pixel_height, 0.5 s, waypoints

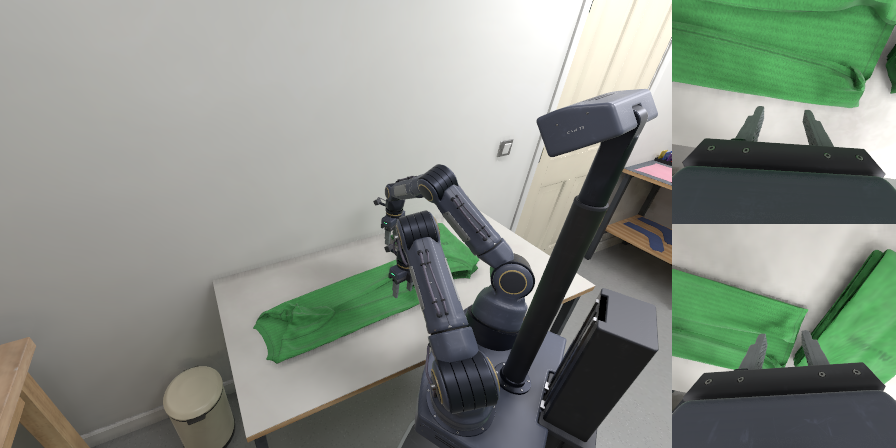R 226 850 1184, 0 100 0, 64 0 77, 50. L 239 908 935, 0 100 0, 85 0 53, 56. Base. Camera 1016, 0 55 84, 100 1 0

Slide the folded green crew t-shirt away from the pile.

R395248095500534500497 L424284070500506500495 B500500500
